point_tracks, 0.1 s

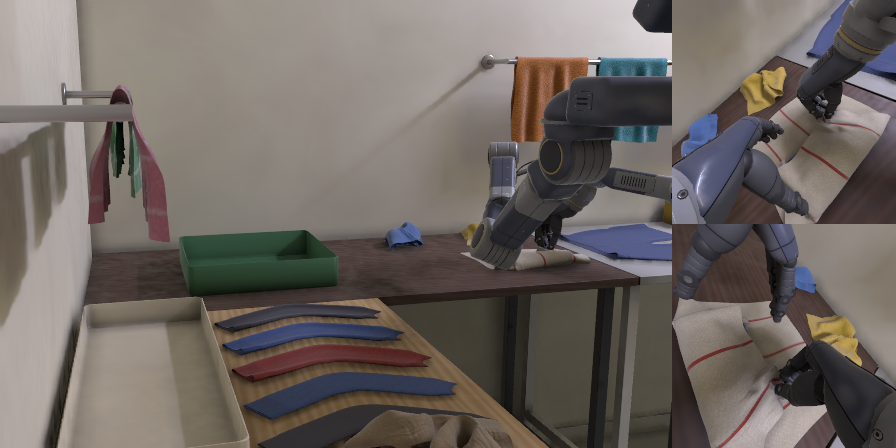R 563 73 1994, -4 100 6, -79 -6 61, 0, tips 14 41 125, 22 51 126, 4 48 126, -13 47 121, -27 49 109. L 457 30 1924, 16 99 5, -4 6 -100, 96, tips 15 12 123, 21 -106 124, 4 -106 125, -12 -107 122, -28 -105 102. Base. Camera 468, 0 -98 -19
0: (548.4, 205.2, 1.987)
1: (549.6, 250.5, 1.988)
2: (542.4, 249.9, 2.000)
3: (0.014, 0.041, 0.125)
4: (0.022, 0.051, 0.126)
5: (0.004, 0.048, 0.126)
6: (-0.013, 0.047, 0.121)
7: (-0.027, 0.049, 0.109)
10: (505.3, 188.5, 1.918)
11: (516.9, 236.2, 1.866)
12: (508.2, 232.9, 1.982)
13: (0.015, 0.012, 0.123)
14: (0.021, -0.106, 0.124)
15: (0.004, -0.106, 0.125)
16: (-0.012, -0.107, 0.122)
17: (-0.028, -0.105, 0.102)
base: (0.000, 0.000, 0.000)

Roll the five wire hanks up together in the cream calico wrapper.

0: (548.5, 205.1, 1.986)
1: (549.5, 250.4, 1.988)
2: (542.3, 249.7, 2.000)
3: (0.016, 0.057, 0.119)
4: (0.020, 0.042, 0.122)
5: (0.004, 0.043, 0.123)
6: (-0.013, 0.048, 0.122)
10: (507.1, 189.0, 1.915)
11: (519.6, 236.7, 1.863)
12: (510.2, 233.5, 1.978)
15: (0.004, -0.107, 0.125)
16: (-0.012, -0.106, 0.122)
